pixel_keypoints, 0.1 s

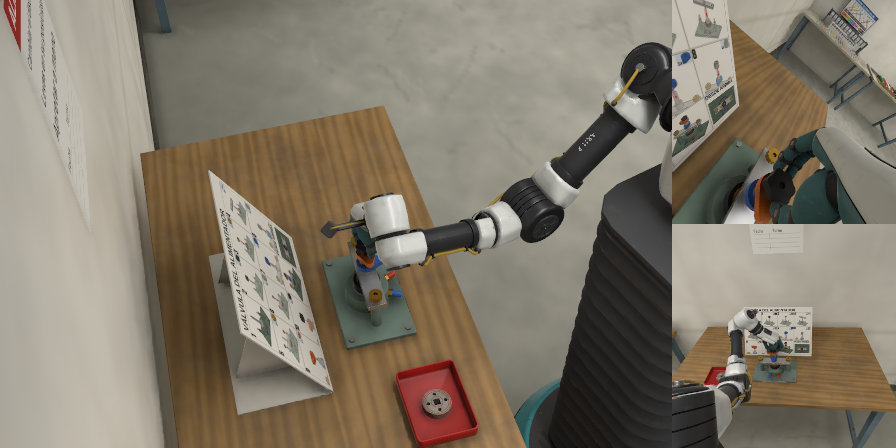R 59 42 1819, 5 66 75, -25 -72 65, 28, tips 10 25 124, 25 68 125, 6 68 125, -10 43 56, -22 42 51. Base. Camera 1562, -5 -67 -74

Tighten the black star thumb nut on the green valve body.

R526469500531544499524515501t499498500i500502500m500503500r500500500l500500500 B500500500
